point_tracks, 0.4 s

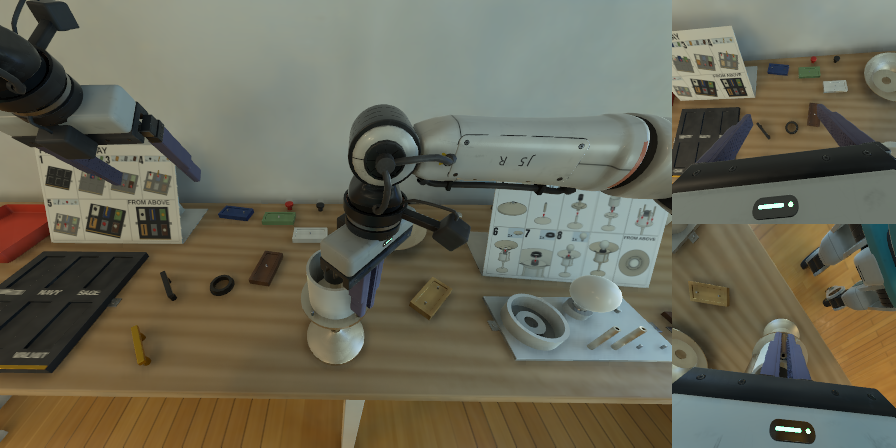R 43 127 391, 0 78 63, -70 45 -55, 11. L -312 -85 416, -6 28 96, 99 -6 8, 120. Base. Head 0 39. Camera 538, 0 -78 -63
0: (367.9, 249.2, 0.315)
1: (367.4, 296.0, 0.399)
2: (355.2, 308.0, 0.382)
10: (89.8, 127.9, 0.301)
11: (196.0, 171.6, 0.422)
12: (109.7, 175.3, 0.411)
base: (0.000, 0.000, 0.000)
head: (0.000, 0.681)

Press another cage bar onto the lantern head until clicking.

0: (368.9, 243.3, 0.308)
1: (372.0, 288.8, 0.397)
2: (351.7, 308.4, 0.370)
10: (90.0, 128.3, 0.301)
11: (196.0, 171.9, 0.422)
12: (109.8, 175.7, 0.411)
